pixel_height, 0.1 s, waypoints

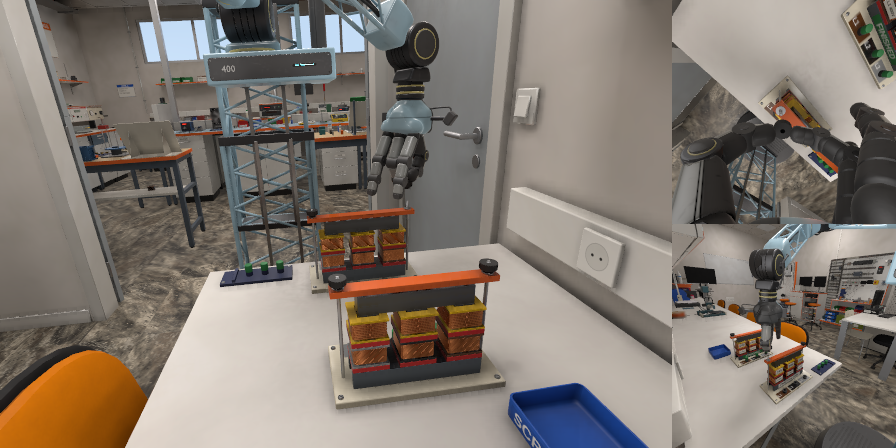R 152 191 793, -3 100 -4, -62 -5 -79, 17, tips 0 -22 158, 30 95 176, 0 18 161, -30 99 175. Camera 430, -2 34 94, 100 6 0

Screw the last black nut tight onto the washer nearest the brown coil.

R406181237500501500486t500507497i500500500m500490495r500500500
